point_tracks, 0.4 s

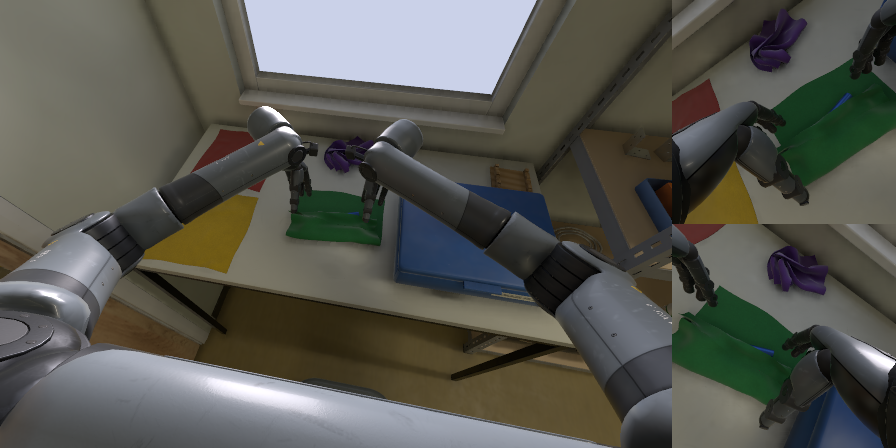R 81 -43 740, -21 85 48, 15 -46 88, 96, tips 16 -10 123, 29 104 124, 6 104 125, -18 103 121. L -96 -65 757, 4 89 45, -14 45 -88, 96, tips 17 11 123, 29 -104 124, 6 -104 124, -18 -104 121. Base. Head 10 56. Camera 1477, 0 -56 -83
0: (379.6, 162.0, 0.682)
1: (365.3, 216.1, 0.689)
2: (367.5, 197.9, 0.791)
3: (0.016, -0.010, 0.123)
4: (0.029, 0.104, 0.124)
5: (0.006, 0.104, 0.125)
6: (-0.018, 0.103, 0.121)
10: (294.2, 152.8, 0.703)
11: (292.9, 207.2, 0.706)
12: (304.0, 190.6, 0.808)
13: (0.017, 0.011, 0.123)
14: (0.029, -0.104, 0.124)
15: (0.006, -0.104, 0.124)
16: (-0.018, -0.104, 0.121)
base: (0.000, 0.000, 0.000)
head: (0.173, 0.978)

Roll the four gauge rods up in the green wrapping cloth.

0: (379.2, 167.5, 0.661)
1: (363.9, 222.1, 0.691)
2: (366.4, 196.4, 0.782)
3: (0.016, -0.011, 0.122)
5: (0.006, 0.105, 0.125)
6: (-0.018, 0.105, 0.121)
10: (290.4, 160.5, 0.679)
11: (293.9, 215.7, 0.708)
12: (304.5, 190.6, 0.797)
15: (0.006, -0.105, 0.124)
16: (-0.018, -0.105, 0.121)
